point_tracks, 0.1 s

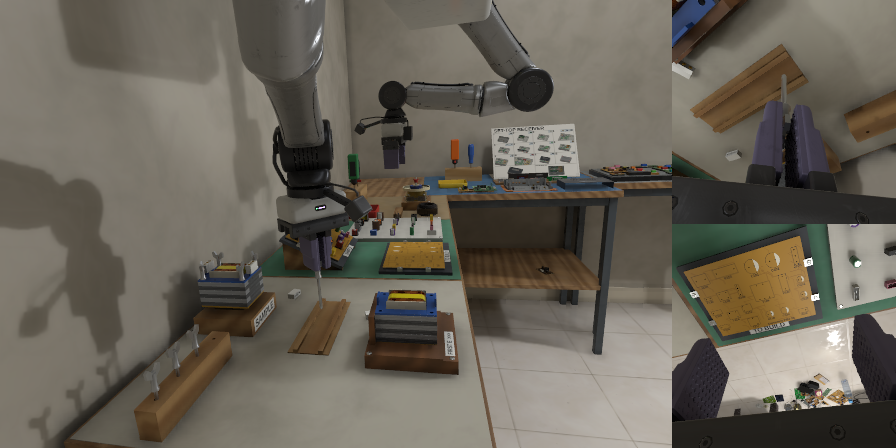R 162 -170 1118, 7 97 25, 30 -26 92, 94. L -30 55 634, 7 96 27, -85 20 -49, 7. Base. Camera 379, -7 -97 -25
0: (392.8, 115.7, 1.088)
1: (390.3, 163.5, 1.066)
2: (397.5, 158.6, 1.170)
10: (308.8, 181.8, 0.602)
11: (307.9, 260.4, 0.627)
12: (323.2, 256.2, 0.640)
base: (0.000, 0.000, 0.000)

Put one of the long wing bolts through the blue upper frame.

0: (392.8, 115.6, 1.088)
1: (390.3, 163.4, 1.066)
2: (397.5, 158.5, 1.170)
10: (344.9, 174.1, 0.597)
11: (345.2, 253.3, 0.623)
12: (354.4, 249.6, 0.636)
